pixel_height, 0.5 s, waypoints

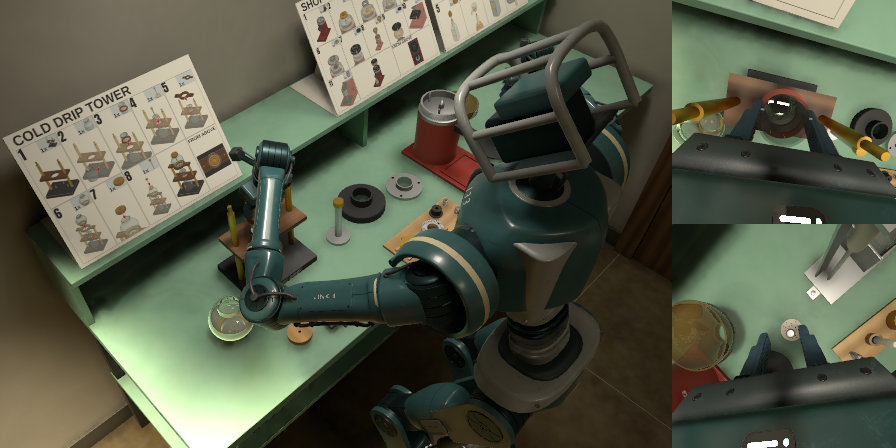R 517 1125 1558, -10 92 38, 97 0 25, 40. L -173 1040 1009, -23 94 24, 72 0 69, 57. Base. Camera 1244, 0 74 68, 100 0 0

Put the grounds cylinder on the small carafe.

R510093119 L260208201500500500494 B500500500
